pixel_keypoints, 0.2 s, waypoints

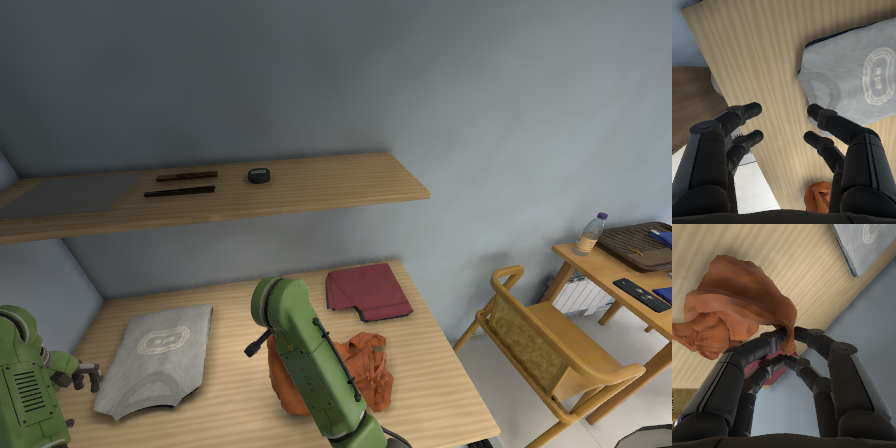R -122 245 669, -14 47 87, -75 -62 22, 1, tips 18 -2 146, 18 15 147, -18 4 147, -18 -4 147. L -549 374 591, -6 79 60, 11 -60 79, 50, tips 18 33 146, 18 -33 147, -18 -33 147, -18 33 147. Base. Head -11 34. Camera 873, 0 -82 -57

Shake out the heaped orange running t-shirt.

R437654522441671517437665515t500534474i500449462m500453458r500547458 L201728495248739500218800491t500500500i500500500m500500500r500500500 B500500500 E500501
